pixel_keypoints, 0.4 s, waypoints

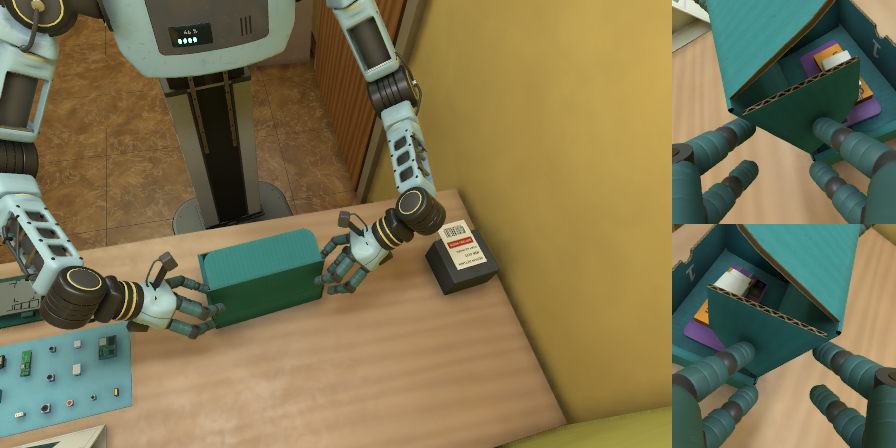R -234 149 774, 61 21 77, 62 47 -62, 40, tips 18 -28 131, 19 28 131, -19 27 131, -19 -28 131. L -17 96 834, -74 53 41, -2 -62 78, 39, tips 18 28 131, 19 -27 131, -19 -27 131, -19 28 131. Base. Camera 915, 11 -50 -86

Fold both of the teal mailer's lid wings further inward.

R306602545363601530372620543t500509499i500490499m500491499r500510499 L531512543485550531485573541t500493499i500509498m500510498r500490498 B500500500
